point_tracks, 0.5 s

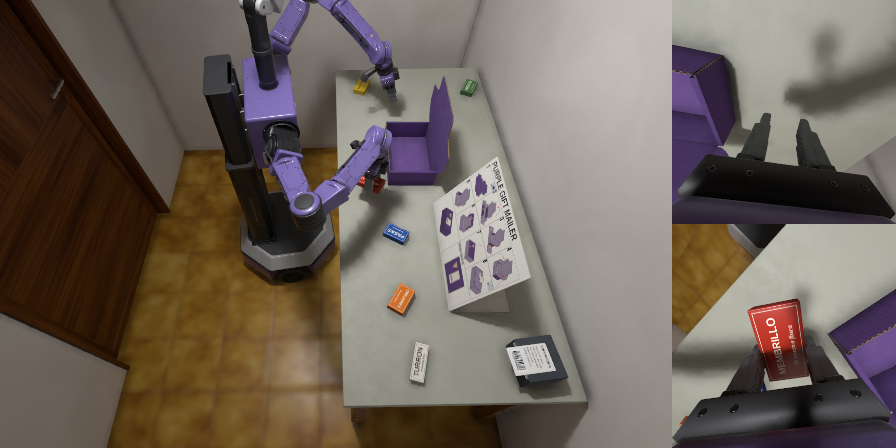R 132 -151 1386, 1 54 84, 49 -74 47, 54. L 238 -539 1611, 35 50 79, 1 -85 53, 37. Base. Camera 1193, -1 -53 -85
0: (374.4, 158.2, 1.285)
1: (367.1, 188.1, 1.368)
2: (376.2, 173.9, 1.403)
10: (384.8, 70.5, 1.517)
11: (391.5, 89.4, 1.627)
12: (392.4, 98.6, 1.596)
base: (0.000, 0.000, 0.000)

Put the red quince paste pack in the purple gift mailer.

0: (399.4, 134.9, 1.304)
1: (393.9, 165.5, 1.389)
2: (396.5, 152.5, 1.422)
10: (384.8, 70.5, 1.517)
11: (391.5, 89.3, 1.627)
12: (392.4, 98.5, 1.596)
